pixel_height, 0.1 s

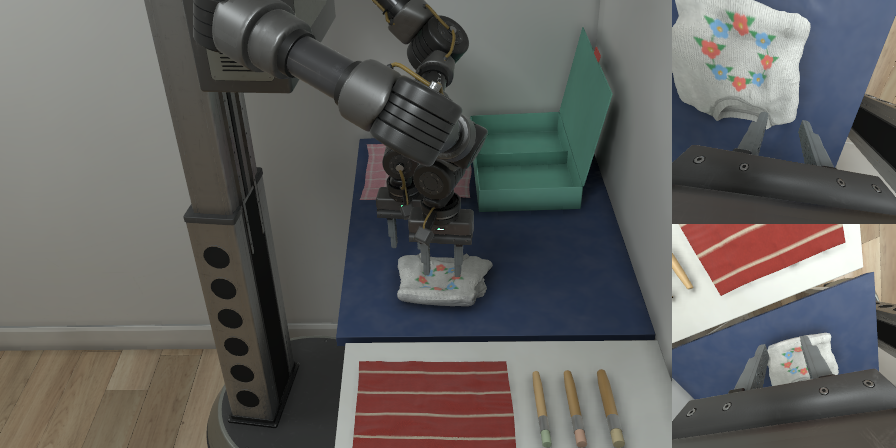R 111 950 1184, 1 100 0, -98 1 21, 46. L 56 1020 1367, 0 100 0, -98 0 21, 44. Base. Camera 1093, -5 57 82, 100 9 0

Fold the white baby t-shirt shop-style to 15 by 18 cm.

R441267142500500500500 L406240072500500500500 B500500500
